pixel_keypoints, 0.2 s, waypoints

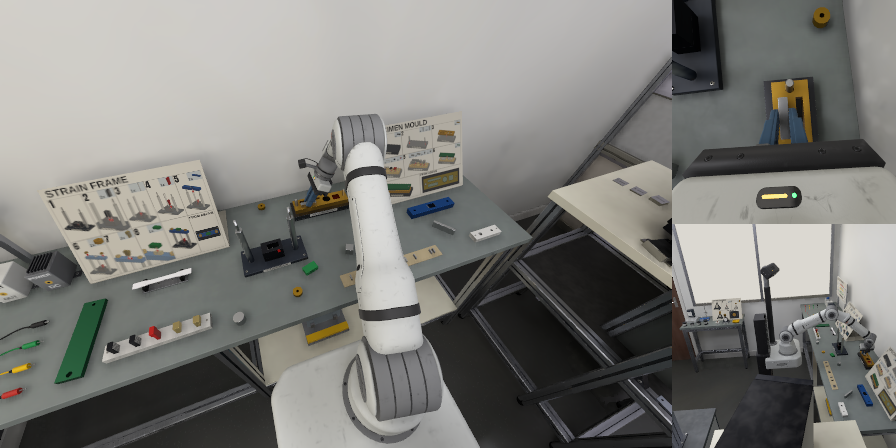R -104 -85 983, -45 70 56, -32 -71 63, 14. Base. Camera 734, 0 -67 -75

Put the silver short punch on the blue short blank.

R485427501474471496471459506 B500500500
